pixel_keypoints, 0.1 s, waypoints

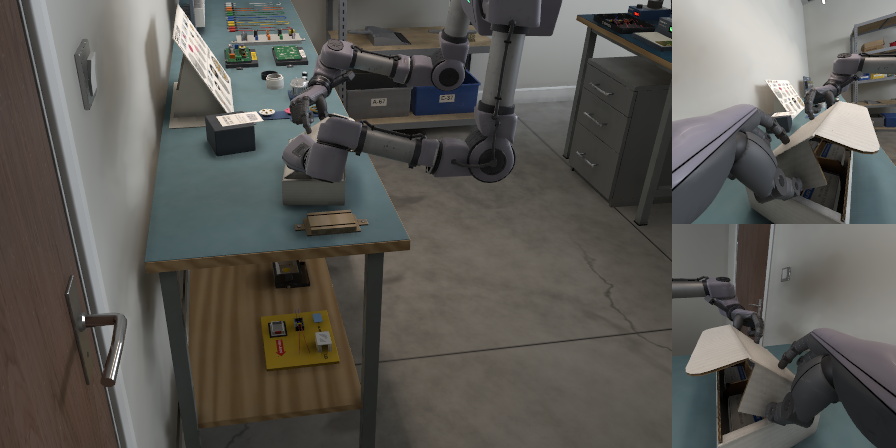R -55 -236 1735, 13 98 -18, -65 -5 -76, 31, tips 15 14 124, 23 78 126, 5 43 71, -11 40 63, -27 38 57. L -53 -139 1572, 12 32 94, 66 69 -31, 31, tips 15 -15 124, 23 -79 126, 5 -44 68, -12 -41 60, -27 -38 55. Base. Camera 771, 0 -86 -51

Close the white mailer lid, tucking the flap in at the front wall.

R472295500483363498472359501t501502500i500498500m500500502r500500501l500500501 L468375500482419501470400499t501500500i500501500m500500503r500501501l500500502 B500500500
